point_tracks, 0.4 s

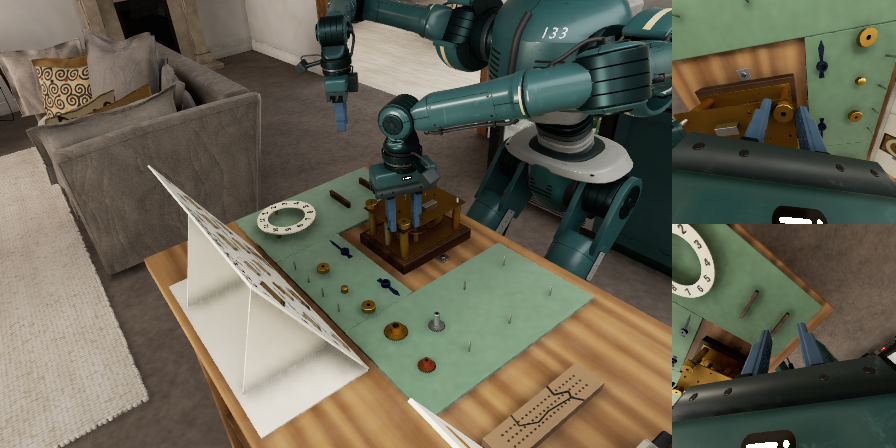R 15 -241 1156, 10 82 57, 10 -58 81, 34. L 127 -4 915, 10 82 56, -97 20 -12, 34. Base. Camera 621, -10 -82 -56
0: (336.0, 71.4, 1.088)
1: (340.2, 126.3, 1.134)
2: (342.2, 117.0, 1.178)
10: (401.2, 163.9, 0.848)
11: (389.0, 223.6, 0.912)
12: (416.4, 217.9, 0.918)
base: (0.000, 0.000, 0.000)

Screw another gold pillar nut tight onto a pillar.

0: (336.0, 71.3, 1.088)
1: (340.1, 126.2, 1.134)
2: (342.2, 116.9, 1.178)
10: (401.2, 163.7, 0.848)
11: (397.9, 228.4, 0.896)
12: (407.6, 212.9, 0.935)
